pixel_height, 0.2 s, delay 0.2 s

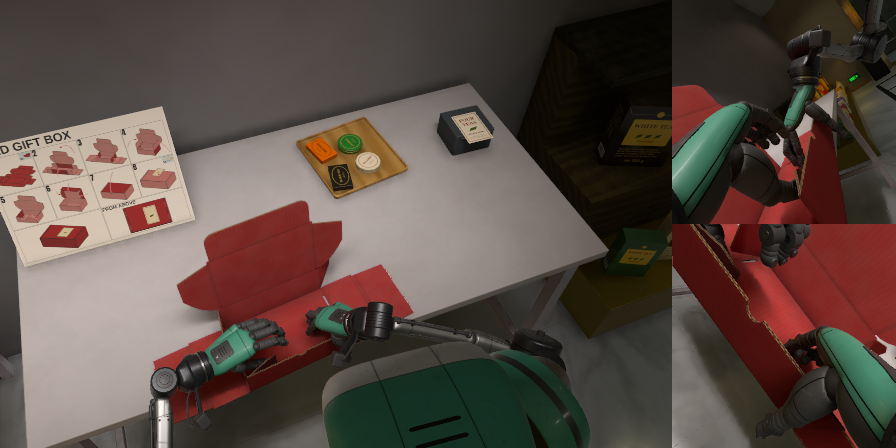R -1 1159 579, -1 100 -1, -78 0 63, 93, tips 15 -7 125, 21 101 126, 3 101 122, -12 98 122, -28 98 106. L -119 1086 524, 59 71 37, -61 70 -37, 54, tips 13 -13 125, 22 -82 125, 4 -81 126, -12 -82 122, -27 -84 109. Base. Camera 1174, 1 78 62, 100 -1 0

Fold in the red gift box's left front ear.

R329347000494499495499t501501500i500501499m501499503r500500500l500500501 L238353085504490494499t502500500i499500500m500500500r500500500l500500500 B500500500
